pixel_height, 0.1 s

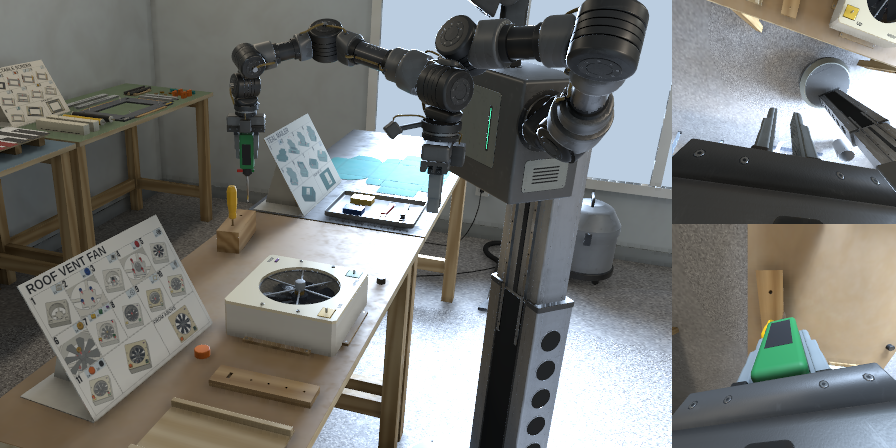R -250 591 1998, 1 100 -1, 100 -1 5, 42. L 190 423 1159, 0 100 0, 27 0 96, 20. Base. Camera 878, 1 38 93, 100 -3 0

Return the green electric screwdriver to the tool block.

R240158263501514500490 L433203454 B500500500
